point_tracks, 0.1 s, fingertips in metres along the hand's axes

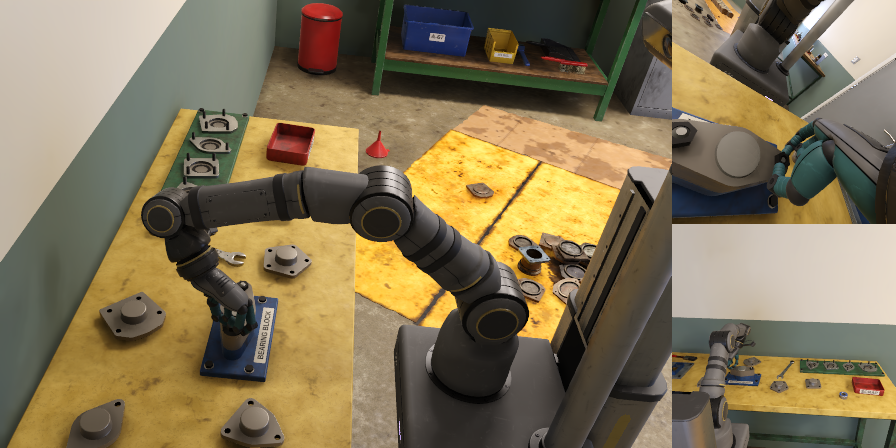R -164 168 1062, -7 82 57, 85 35 -40, 5, tips 15 27 90, 15 51 92, 5 38 52. Base. Camera 836, 11 -81 -58
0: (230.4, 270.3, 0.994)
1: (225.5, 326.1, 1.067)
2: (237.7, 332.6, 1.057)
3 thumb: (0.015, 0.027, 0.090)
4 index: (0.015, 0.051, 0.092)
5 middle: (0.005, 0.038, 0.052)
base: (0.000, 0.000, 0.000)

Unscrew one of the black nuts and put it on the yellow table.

0: (230.1, 269.0, 0.993)
1: (225.0, 324.7, 1.067)
2: (237.5, 331.8, 1.056)
3 thumb: (0.015, 0.026, 0.090)
4 index: (0.015, 0.052, 0.092)
